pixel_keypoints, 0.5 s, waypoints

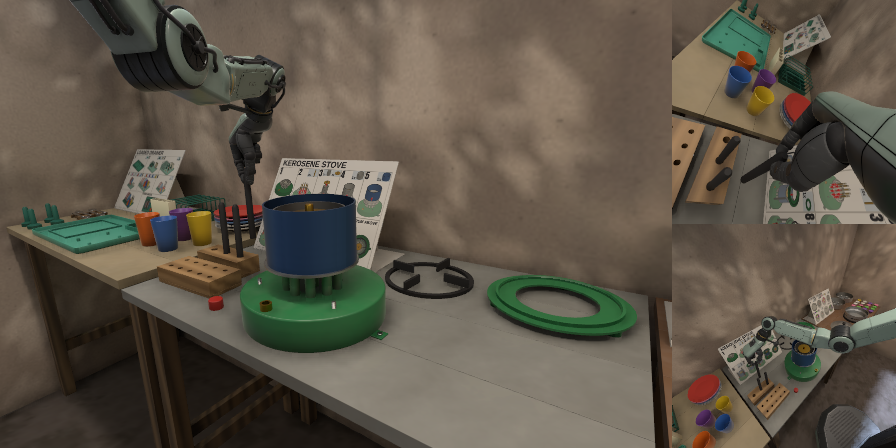R -231 -121 975, 4 97 25, -56 -19 81, 4, tips 19 38 148, 22 68 151, 8 54 77, -14 51 68. Base. Camera 357, -3 -97 -25

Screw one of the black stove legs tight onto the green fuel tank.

R450344455455419461451419452t502515496i502485495m500500500r500501499 B500500500
